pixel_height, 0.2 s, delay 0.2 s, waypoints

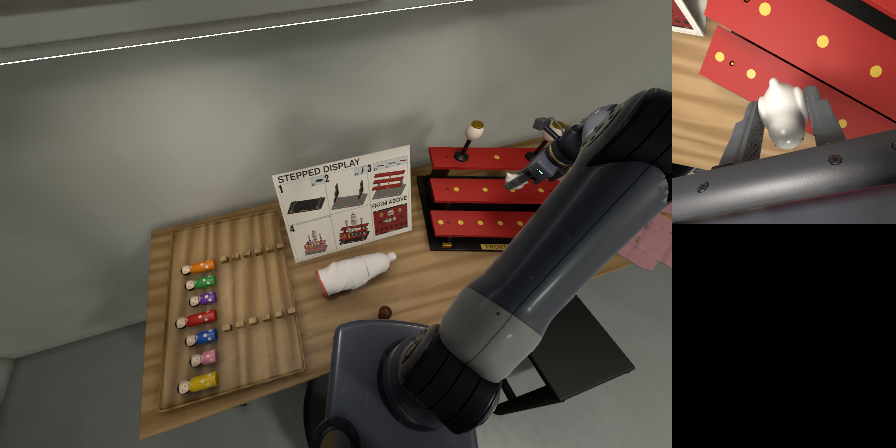R 490 562 505, -21 95 23, 73 0 68, 39. Base. Head 6 57. Camera 825, 0 84 54, 100 0 0

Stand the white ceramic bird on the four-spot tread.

R525167263502535500490 B500500500
